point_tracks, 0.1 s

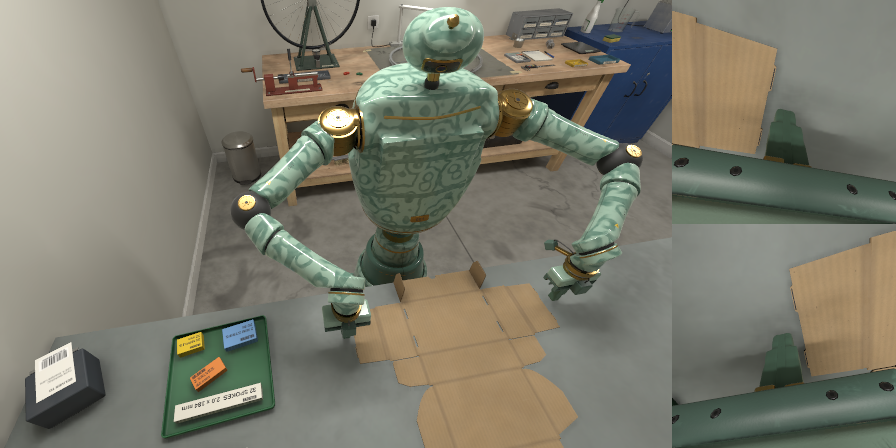R 26 286 826, 2 69 72, 99 -12 9, 0. L 616 201 888, 4 69 72, 98 -16 10, 0. Base. Camera 824, -3 -70 -72
0: (345.3, 309.6, 0.739)
1: (341.3, 332.6, 0.825)
2: (348.9, 331.4, 0.827)
10: (575.6, 269.5, 0.801)
11: (556.9, 293.9, 0.889)
12: (550.5, 295.2, 0.887)
base: (0.000, 0.000, 0.000)

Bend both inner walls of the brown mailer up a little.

0: (345.6, 312.7, 0.752)
1: (341.6, 335.3, 0.838)
2: (349.1, 334.1, 0.839)
10: (571.7, 273.2, 0.813)
11: (553.9, 297.1, 0.900)
12: (547.5, 298.4, 0.898)
